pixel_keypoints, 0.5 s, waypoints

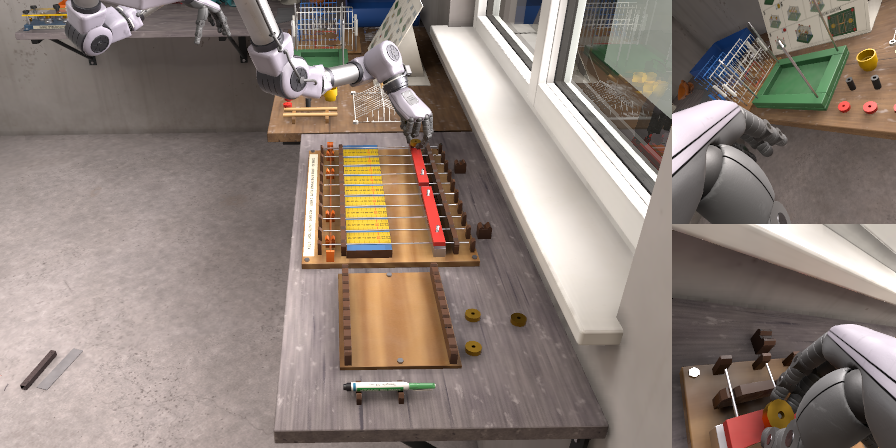R 205 -213 1629, 1 84 54, 70 37 -60, 20, tips 15 28 124, 22 64 125, 5 64 125, -12 43 56, -28 40 51. L -385 -583 1967, 1 84 54, -64 42 -65, 96, tips 15 12 123, 26 -105 124, 5 -106 125, -16 -106 122, -40 -102 103. Base. Camera 743, -1 -85 -53

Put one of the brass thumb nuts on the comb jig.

R581310501579372499577378501t502509498i500494499m500497499r500500500l500501500 L371160500361225500390213500t500500500i500500500m500500500 B500500500
